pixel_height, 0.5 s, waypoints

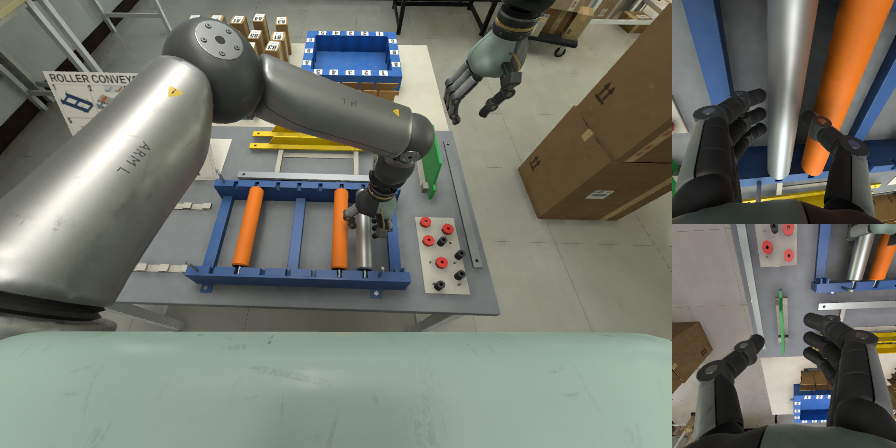R 282 363 484, 0 100 0, -100 0 0, 45, tips 0 -32 145, 23 31 146, 0 31 146, -23 31 146. L 75 603 340, -14 99 -1, -99 -14 4, 41, tips 0 30 145, 23 -29 147, 0 -29 147, -23 -29 147. Base. Head 0 60. Camera 680, 0 87 50, 100 0 0

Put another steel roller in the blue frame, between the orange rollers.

R469109317500500500501t500500500i500500500m500500500r500500500 L340215122500500500506t500503500i500497500m500497500r500497500 B500500500
